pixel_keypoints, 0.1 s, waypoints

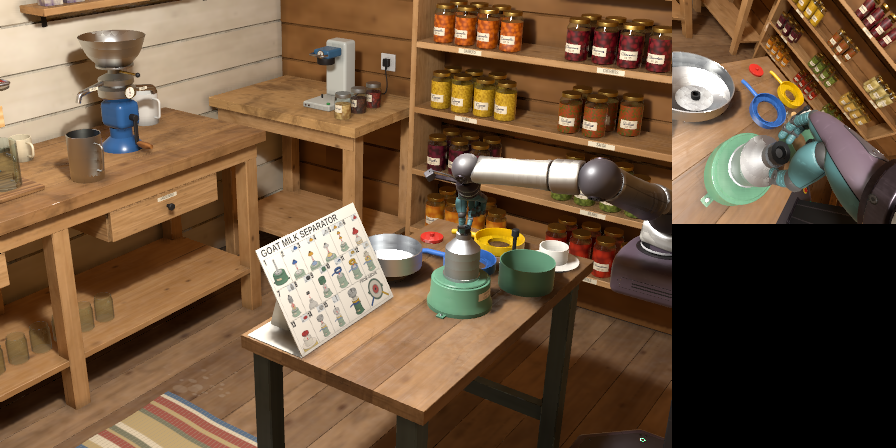R 357 6 2379, 0 92 38, 32 -36 88, 47, tips 15 15 124, 24 78 125, 6 77 125, -10 40 62, -22 40 56. Base. Camera 1178, 0 -92 -39

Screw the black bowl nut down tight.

R629441499629510498625494502t500500500i500500500m500500500r500500502l500500501 B500500500
